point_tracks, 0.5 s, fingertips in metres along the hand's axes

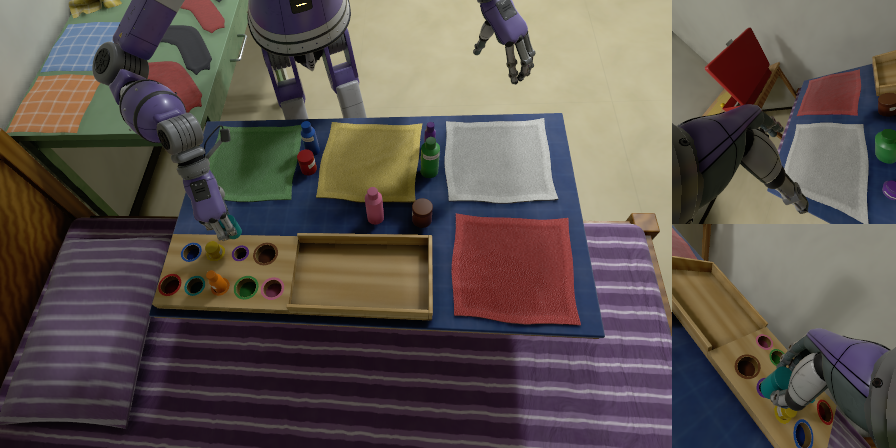R -240 0 1052, 14 50 85, 26 81 -52, 29, tips 15 24 124, 24 68 125, 6 67 125, -10 43 56. L 348 -347 1029, 13 51 85, -57 -67 48, 96, tips 15 12 123, 21 -106 124, 4 -106 125, -13 -107 122. Base. Camera 992, -13 -50 -85
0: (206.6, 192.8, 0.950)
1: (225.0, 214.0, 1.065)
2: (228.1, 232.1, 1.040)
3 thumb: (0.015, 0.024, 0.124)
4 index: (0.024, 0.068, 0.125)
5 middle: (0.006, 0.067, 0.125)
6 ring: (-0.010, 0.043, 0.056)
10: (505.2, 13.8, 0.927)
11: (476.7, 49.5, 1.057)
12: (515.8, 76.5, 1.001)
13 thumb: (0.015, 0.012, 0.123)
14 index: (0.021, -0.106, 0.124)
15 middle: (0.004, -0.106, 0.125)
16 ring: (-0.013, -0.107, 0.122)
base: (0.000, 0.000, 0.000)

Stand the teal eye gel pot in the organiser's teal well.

0: (170.9, 208.1, 0.943)
1: (195.2, 230.5, 1.054)
2: (192.8, 244.2, 1.036)
3 thumb: (0.016, 0.036, 0.121)
4 index: (0.023, 0.060, 0.123)
5 middle: (0.007, 0.063, 0.123)
10: (505.2, 13.9, 0.927)
11: (476.7, 49.5, 1.057)
12: (515.8, 76.5, 1.001)
